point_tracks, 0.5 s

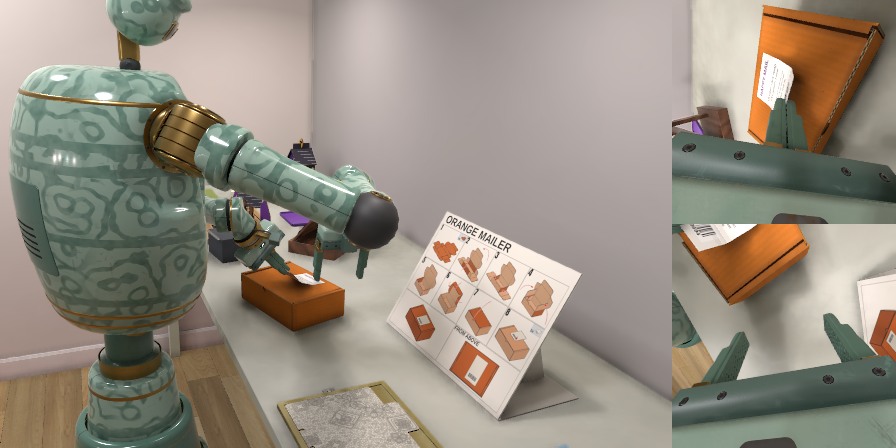R 6 109 1350, -13 89 43, 95 -2 33, 90. L -127 106 1459, 50 60 62, -60 76 -26, 0. Base. Camera 1456, 3 -95 -30
0: (345.2, 224.1, 1.298)
1: (314.0, 273.5, 1.332)
2: (360.7, 271.3, 1.368)
10: (252.5, 237.9, 1.386)
11: (279.3, 270.6, 1.457)
12: (284.5, 264.2, 1.462)
base: (0.000, 0.000, 0.000)

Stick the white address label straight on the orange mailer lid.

10: (251.8, 246.7, 1.390)
11: (276.1, 282.0, 1.458)
12: (285.5, 270.4, 1.468)
